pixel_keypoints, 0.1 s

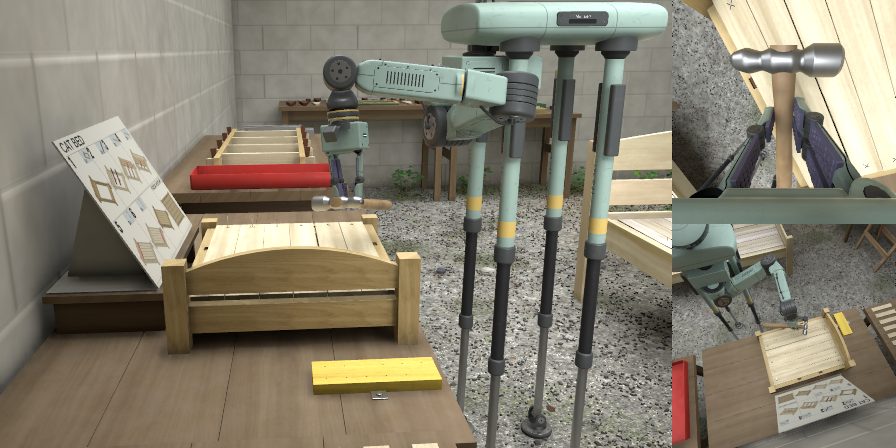R 28 -53 1299, 8 99 8, -92 5 39, 23. Base. Camera 489, -1 -96 -26

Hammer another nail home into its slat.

R509369508515457524506457515 B500500500
